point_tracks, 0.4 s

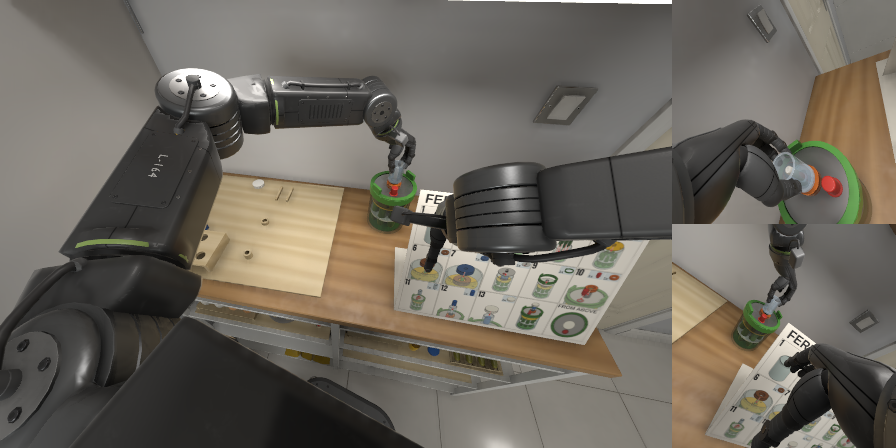R 169 33 388, 0 65 76, 41 -69 60, 81, tips 13 -10 103, 18 89 104, 3 90 105, -11 90 102, -24 88 86. L 164 -150 588, 2 67 74, -82 44 -37, 28, tips 12 -19 104, 19 -59 105, 1 -59 105, -9 -36 47, -18 -36 42. Base. Head 24 49. Camera 1423, 0 -65 -76
0: (462.4, 189.1, 0.297)
1: (427.9, 265.5, 0.358)
2: (436.5, 222.1, 0.418)
3: (0.013, -0.010, 0.103)
4: (0.018, 0.089, 0.104)
5: (0.003, 0.090, 0.105)
6: (-0.011, 0.090, 0.102)
7: (-0.024, 0.088, 0.086)
10: (407.4, 119.6, 0.499)
11: (390.7, 169.0, 0.579)
12: (403.8, 162.7, 0.597)
13: (0.012, -0.019, 0.104)
14: (0.019, -0.059, 0.105)
15: (0.001, -0.059, 0.105)
16: (-0.009, -0.036, 0.047)
17: (-0.018, -0.036, 0.042)
base: (0.000, 0.000, 0.000)
head: (0.419, 0.860)

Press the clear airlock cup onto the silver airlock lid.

0: (462.0, 189.3, 0.297)
1: (427.7, 265.8, 0.358)
2: (436.4, 222.3, 0.418)
10: (409.5, 108.9, 0.481)
11: (391.2, 161.7, 0.561)
12: (406.2, 154.8, 0.581)
13: (0.012, -0.015, 0.104)
14: (0.018, -0.062, 0.106)
15: (0.000, -0.062, 0.104)
16: (-0.009, -0.035, 0.047)
